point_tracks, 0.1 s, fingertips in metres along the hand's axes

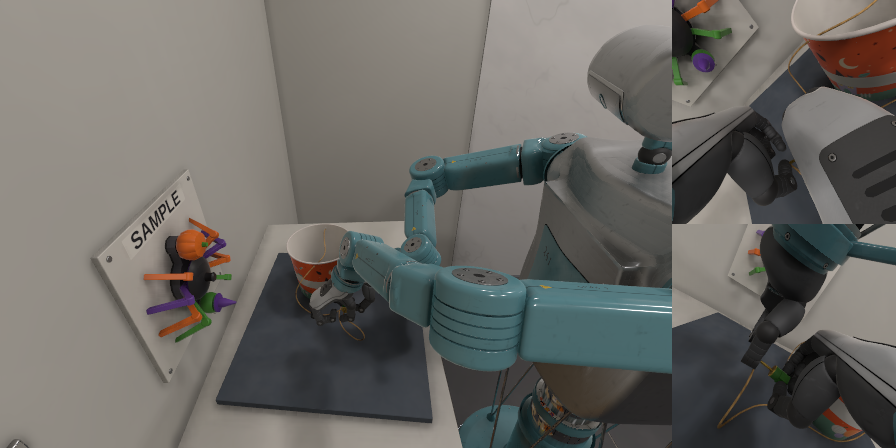R 22 198 800, -31 85 42, -92 -37 9, 1, tips 18 33 107, 18 59 108, 6 39 97. L 5 222 761, 29 82 50, 95 -20 -22, 5, tips 13 -32 106, 18 -62 108, 6 -44 74. Base. Camera 686, -7 -84 -54
0: (361.3, 266.1, 0.750)
1: (348.2, 308.4, 0.800)
2: (340.1, 304.9, 0.801)
3 thumb: (0.018, 0.033, 0.107)
4 index: (0.018, 0.059, 0.108)
5 middle: (0.006, 0.039, 0.097)
10: (320.7, 282.9, 0.701)
11: (342.6, 320.9, 0.758)
12: (331.8, 322.4, 0.764)
13 thumb: (0.013, -0.032, 0.106)
14 index: (0.018, -0.062, 0.108)
15 middle: (0.006, -0.044, 0.074)
base: (0.000, 0.000, 0.000)

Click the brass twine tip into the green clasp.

0: (361.5, 267.1, 0.745)
1: (347.9, 309.8, 0.794)
2: (340.1, 306.3, 0.796)
3 thumb: (0.020, 0.051, 0.095)
4 index: (0.022, 0.041, 0.097)
5 middle: (0.006, 0.039, 0.099)
10: (322.6, 280.0, 0.709)
11: (344.3, 317.7, 0.767)
12: (333.4, 319.3, 0.772)
13 thumb: (0.020, -0.031, 0.107)
